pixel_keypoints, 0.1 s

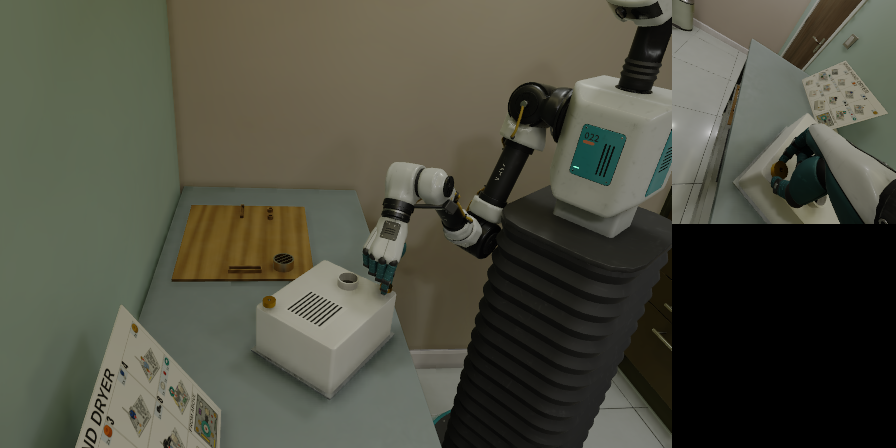R 105 127 1078, -10 87 48, -34 42 -84, 10, tips 15 29 124, 16 63 125, 7 45 63, -11 43 56, -22 41 51. Base. Camera 761, 8 -87 -48

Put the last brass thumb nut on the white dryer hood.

R557517501551586497548594505t501508498i501492498m500500500r500500500l500500500 B500500500
